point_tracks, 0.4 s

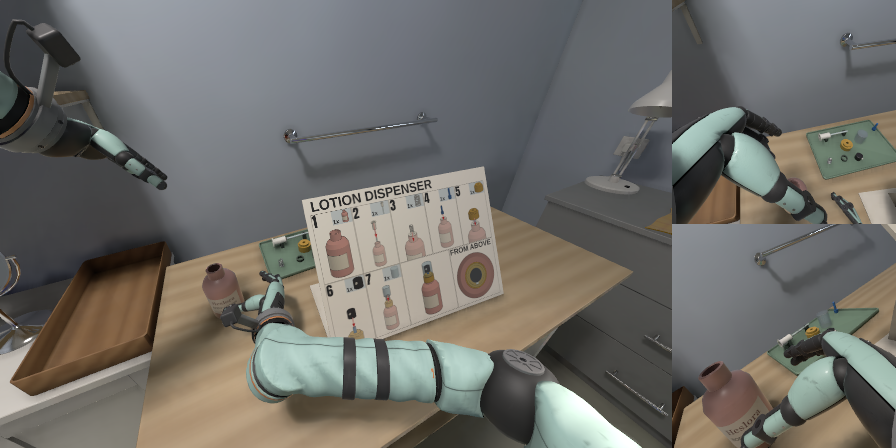R -177 136 484, -83 6 56, 46 -50 74, 81, tips 13 -11 103, 18 89 104, 3 90 105. L -258 -65 353, 61 52 60, 55 26 -79, 61, tips 13 11 103, 13 -89 104, 5 -37 63. Base. Camera 462, -3 -84 -54
0: (290.0, 297.2, 0.417)
1: (226.9, 309.8, 0.447)
2: (263.7, 274.3, 0.521)
3: (0.013, -0.011, 0.103)
4: (0.018, 0.089, 0.104)
5: (0.003, 0.090, 0.105)
10: (50.4, 113.3, 0.281)
11: (157.6, 181.6, 0.321)
12: (159.2, 175.3, 0.385)
13: (0.013, 0.011, 0.103)
14: (0.013, -0.089, 0.104)
15: (0.005, -0.037, 0.063)
base: (0.000, 0.000, 0.000)

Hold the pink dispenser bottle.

0: (284.6, 298.1, 0.427)
1: (223.1, 310.6, 0.456)
2: (259.8, 275.6, 0.531)
3: (0.013, -0.010, 0.103)
10: (50.5, 113.6, 0.282)
11: (157.6, 181.8, 0.321)
12: (159.3, 175.5, 0.385)
13: (0.013, 0.010, 0.103)
14: (0.014, -0.089, 0.104)
